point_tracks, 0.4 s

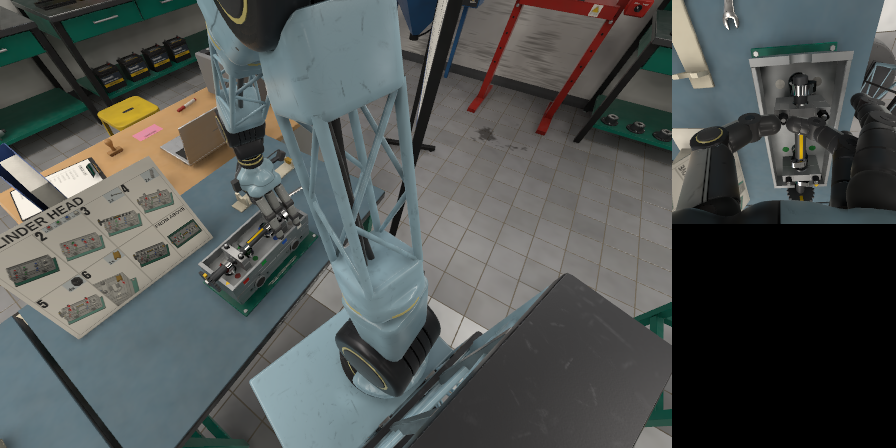R -204 -43 825, 0 61 79, 74 53 -41, 5, tips 0 -16 158, 30 95 176, 0 13 161, -30 95 176. Base. Camera 780, 0 -61 -79
0: (255.4, 177.5, 0.730)
1: (261.6, 205.9, 0.830)
2: (267.3, 210.4, 0.820)
3: (0.000, -0.016, 0.158)
4: (0.030, 0.095, 0.176)
5: (0.000, 0.013, 0.161)
6: (-0.030, 0.095, 0.176)
base: (0.000, 0.000, 0.000)

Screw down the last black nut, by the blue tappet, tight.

0: (255.4, 177.2, 0.731)
1: (261.1, 206.1, 0.830)
2: (267.9, 209.8, 0.821)
3: (0.000, -0.017, 0.158)
5: (0.000, 0.014, 0.161)
6: (-0.030, 0.095, 0.177)
